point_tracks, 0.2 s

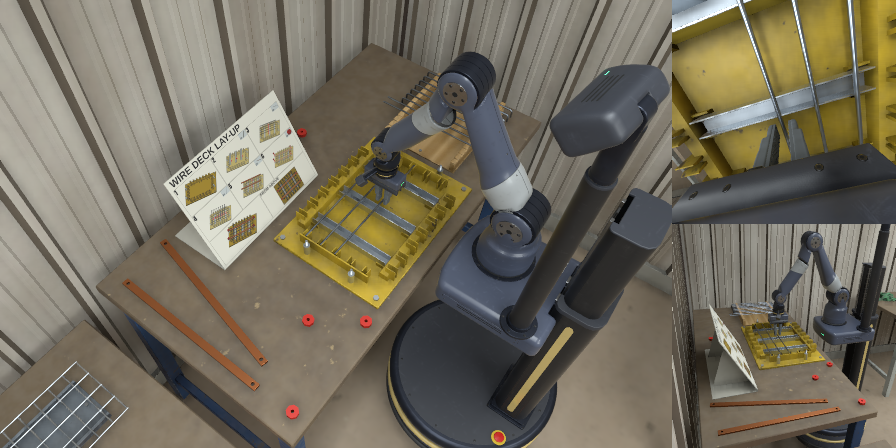R 135 -75 1685, 0 58 81, -80 -49 35, 16. Base. Camera 2220, 0 -58 -81
0: (384.5, 169.8, 1.588)
1: (387.0, 200.0, 1.679)
2: (376.6, 194.1, 1.692)
base: (0.000, 0.000, 0.000)

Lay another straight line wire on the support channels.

0: (386.8, 162.0, 1.571)
1: (389.1, 193.2, 1.662)
2: (379.0, 186.8, 1.675)
